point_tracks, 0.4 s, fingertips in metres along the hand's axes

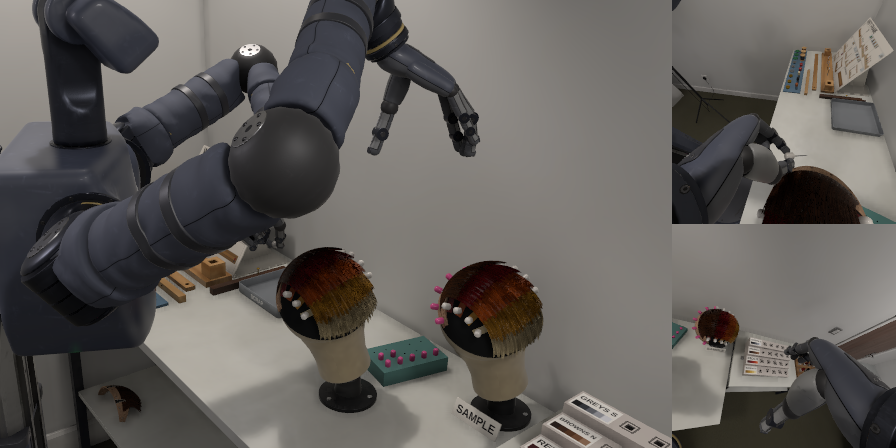R 108 -102 921, -3 93 36, 98 -4 20, 96, tips 15 -12 123, 21 106 124, 4 106 125, -13 107 122, -28 104 102. L -118 36 1348, 30 66 69, 92 -1 -40, 0, tips 15 -37 124, 16 -58 125, 7 -45 63, -10 -43 56, -22 -42 51. Base. Camera 849, 3 -93 -36
0: (425.1, 49.9, 0.878)
1: (374.8, 145.2, 0.909)
2: (460.0, 143.2, 0.932)
3 thumb: (0.015, -0.012, 0.123)
4 index: (0.021, 0.106, 0.124)
5 middle: (0.004, 0.106, 0.125)
6 ring: (-0.013, 0.107, 0.122)
7 little: (-0.028, 0.104, 0.102)
10: (248.6, 198.4, 1.266)
11: (277.6, 241.8, 1.344)
12: (268.3, 241.8, 1.352)
13 thumb: (0.015, -0.037, 0.124)
14 index: (0.016, -0.058, 0.125)
15 middle: (0.007, -0.045, 0.063)
16 ring: (-0.010, -0.043, 0.056)
17 little: (-0.022, -0.042, 0.051)
base: (0.000, 0.000, 0.000)

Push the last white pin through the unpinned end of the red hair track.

0: (425.2, 49.8, 0.878)
1: (374.9, 145.1, 0.909)
2: (460.1, 143.2, 0.932)
10: (231.6, 213.7, 1.233)
11: (263.1, 255.7, 1.314)
12: (255.1, 253.0, 1.325)
13 thumb: (0.018, -0.050, 0.119)
14 index: (0.019, -0.046, 0.121)
